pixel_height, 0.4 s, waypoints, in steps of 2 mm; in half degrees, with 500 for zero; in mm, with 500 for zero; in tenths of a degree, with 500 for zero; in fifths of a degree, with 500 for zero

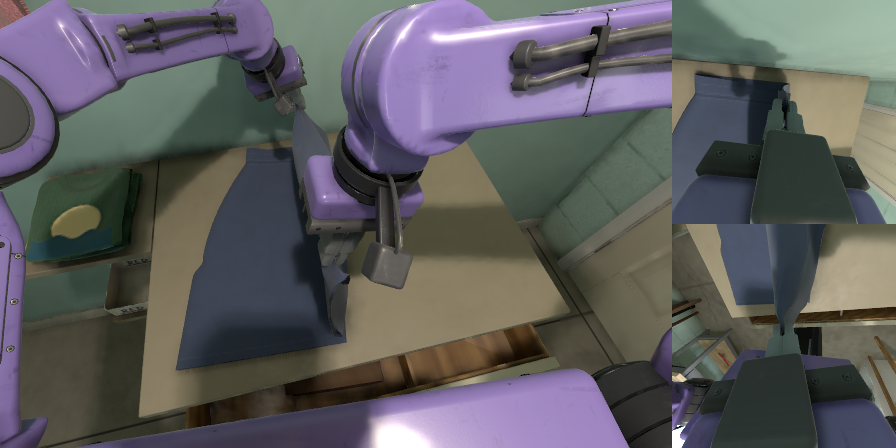R -4 323 169, -26 97 -5, 94 26 21, 4. L -80 424 555, 26 88 39, 94 -32 9, 8. Base. Head -8 58. Camera 1401, 0 85 53, 100 0 0

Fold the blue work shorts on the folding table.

R348246539500507500496 L318099488500507500496 B498500527
